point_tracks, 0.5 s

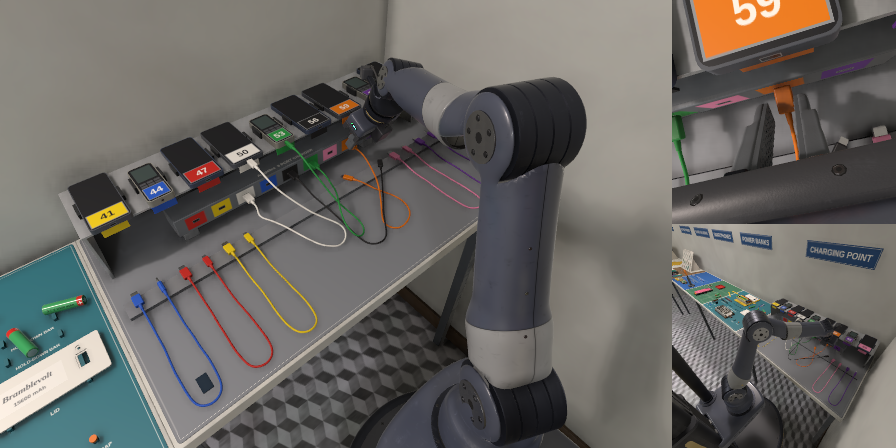R 45 -191 908, -32 29 90, 77 -48 43, 20. Base. Camera 597, -2 -68 -73
0: (376.2, 111.6, 0.800)
1: (348.1, 143.6, 0.899)
2: (361.0, 136.8, 0.916)
base: (0.000, 0.000, 0.000)

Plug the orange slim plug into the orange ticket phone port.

0: (383.9, 121.1, 0.773)
1: (350.7, 158.2, 0.860)
2: (360.0, 148.9, 0.883)
